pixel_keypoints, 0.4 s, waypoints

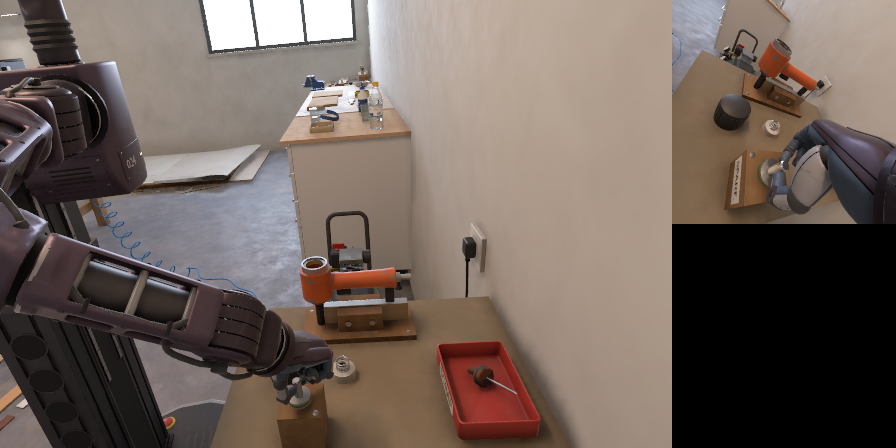R -46 225 562, 8 91 41, 59 -38 71, 6, tips 14 22 91, 16 45 92, 5 37 62, -8 34 55, -18 32 50. Base. Camera 524, -9 -91 -41

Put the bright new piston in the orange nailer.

R455636500461750504471735496t502519491i503485487m500500496r500500497l501501497 B500500500
